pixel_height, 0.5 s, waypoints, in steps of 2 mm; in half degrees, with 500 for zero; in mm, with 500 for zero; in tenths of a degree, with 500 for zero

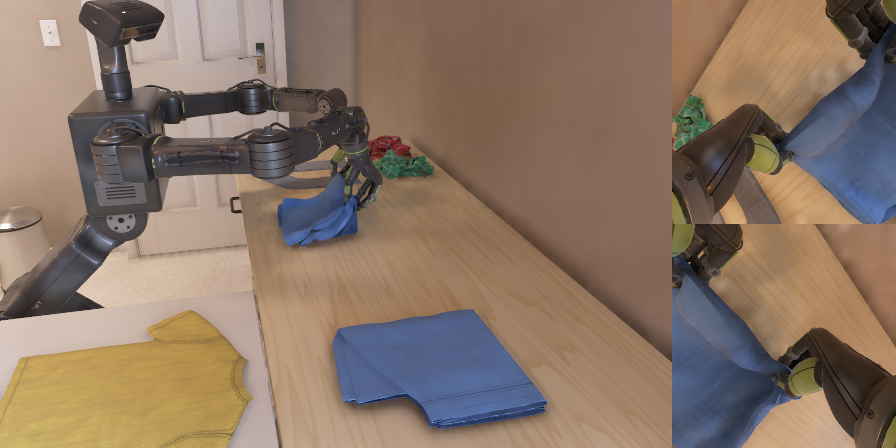R 36 561 1373, -37 92 -16, 84 40 37, 1, tips 18 33 124, 22 51 126, 2 48 126, -13 47 121, -28 49 109. L -2 564 1553, -41 91 1, -91 -41 0, 3, tips 14 -32 124, 22 -49 125, 4 -50 127, -13 -48 122, -28 -49 109. Base. Camera 1423, -1 41 91, 100 2 0

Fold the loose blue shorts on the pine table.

R369212415498500505499t502537482i497477489m503489494r500500500l500501500 L352189414500500505497t506462482i496522489m501513492r500501500l501500500 B500500500
